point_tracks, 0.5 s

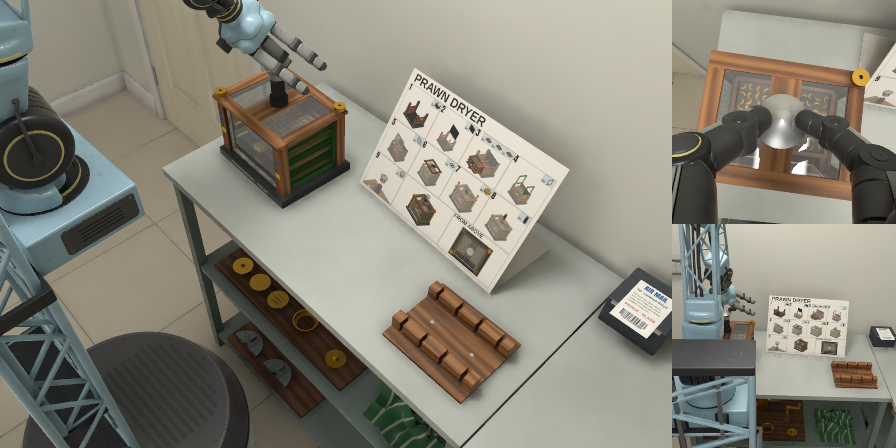R -133 -359 1355, 39 26 88, 72 51 -47, 19, tips 0 -22 176, 30 123 158, 0 20 177, -30 123 158. Camera 1066, 0 -67 -74
0: (244.1, 25.2, 1.249)
1: (266.8, 52.0, 1.364)
2: (279.1, 59.1, 1.346)
3: (0.000, -0.022, 0.176)
4: (0.030, 0.123, 0.158)
5: (0.000, 0.020, 0.177)
6: (-0.030, 0.123, 0.158)

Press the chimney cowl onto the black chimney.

0: (243.8, 21.6, 1.245)
1: (269.1, 51.0, 1.356)
2: (275.4, 54.7, 1.346)
3: (0.000, -0.013, 0.173)
4: (0.030, 0.108, 0.169)
5: (0.000, 0.006, 0.173)
6: (-0.030, 0.108, 0.169)
